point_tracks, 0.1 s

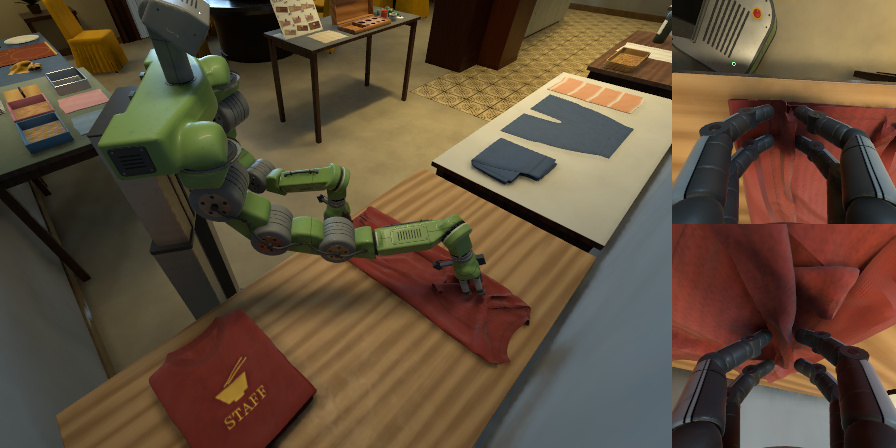R 427 190 998, 47 67 57, 17 -70 69, 22, tips 19 -19 147, 18 19 147, -18 19 147, -18 -19 147. L 5 33 1187, 2 70 71, 71 -51 48, 20, tips 18 18 147, 18 -18 147, -18 -18 147, -18 18 147. Base. Camera 1694, -2 -70 -71
0: (463.9, 261.0, 0.929)
1: (474.1, 290.3, 0.983)
2: (472.3, 278.9, 1.012)
3: (0.019, -0.019, 0.147)
4: (0.018, 0.019, 0.147)
5: (-0.018, 0.019, 0.147)
6: (-0.018, -0.019, 0.147)
10: (335.8, 208.1, 1.102)
11: (340.3, 229.2, 1.197)
12: (332.5, 234.9, 1.178)
13: (0.018, 0.018, 0.147)
14: (0.018, -0.018, 0.147)
15: (-0.018, -0.018, 0.147)
16: (-0.018, 0.018, 0.147)
base: (0.000, 0.000, 0.000)

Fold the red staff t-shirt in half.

0: (464.5, 259.9, 0.931)
1: (474.7, 289.8, 0.983)
2: (472.8, 277.3, 1.015)
3: (0.019, -0.020, 0.147)
4: (0.018, 0.021, 0.147)
5: (-0.018, 0.021, 0.147)
6: (-0.018, -0.020, 0.147)
10: (337.1, 207.3, 1.104)
11: (341.8, 228.2, 1.200)
12: (333.5, 234.4, 1.179)
13: (0.018, 0.019, 0.147)
14: (0.018, -0.020, 0.147)
15: (-0.018, -0.020, 0.147)
16: (-0.018, 0.020, 0.147)
